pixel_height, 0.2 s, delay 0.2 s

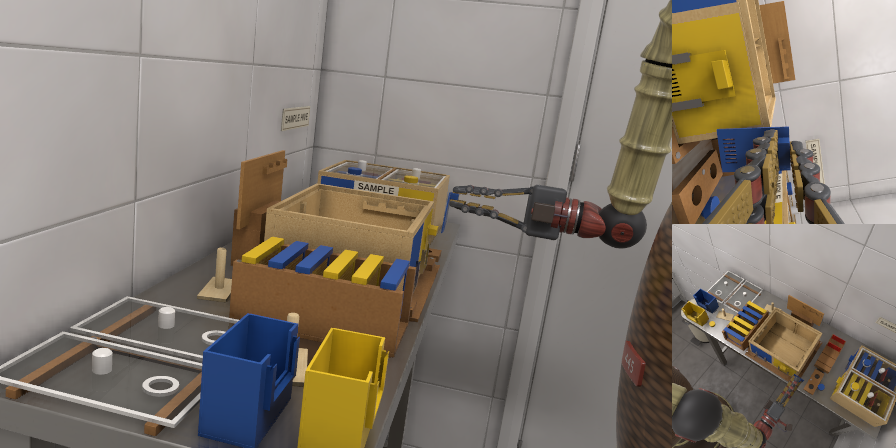R 259 212 1183, -95 -1 30, 5 -99 11, 11. Base. Camera 349, 3 24 97, 99 -11 0

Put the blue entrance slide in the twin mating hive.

R458207137500499501496 B500500500
